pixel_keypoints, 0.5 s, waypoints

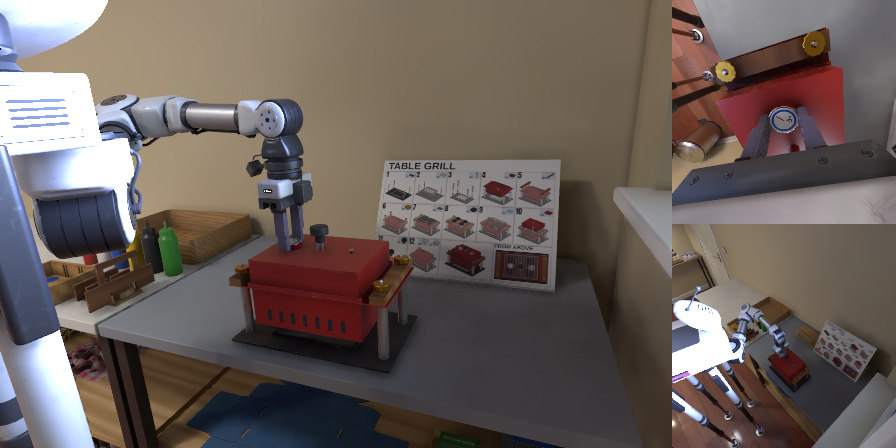R -84 31 791, 6 96 28, 44 -28 85, 38. Base. Camera 423, -6 -96 -28

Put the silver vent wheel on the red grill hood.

R448420497443523490464506504 B500500500
